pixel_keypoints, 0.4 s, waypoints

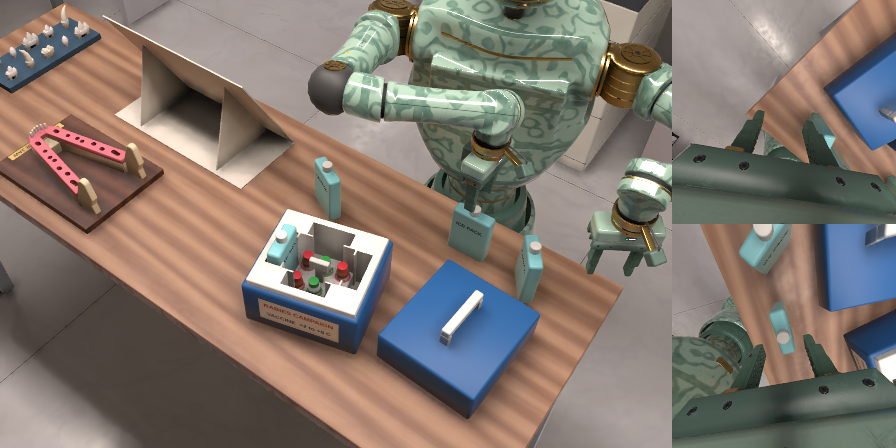R 276 -55 1433, -1 66 75, -63 58 -52, 54. L 480 76 1305, 0 65 76, -100 -5 4, 54. Base. Camera 1215, 0 -66 -75

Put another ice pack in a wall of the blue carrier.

R645422534645470532627503532 L791496500 B500500500
